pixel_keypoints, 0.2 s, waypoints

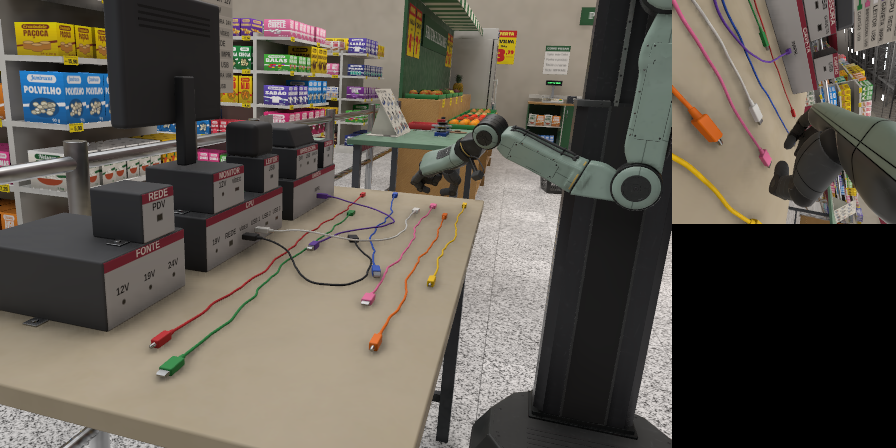R 277 -87 1538, 10 63 77, -95 -17 27, 12, tips 23 34 129, 23 79 130, 8 52 89, -14 48 80. Base. Camera 341, 4 -97 -25

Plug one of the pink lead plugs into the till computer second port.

R598412501604457502590453504t500500500i501501500m500500500r500500500 B500500500
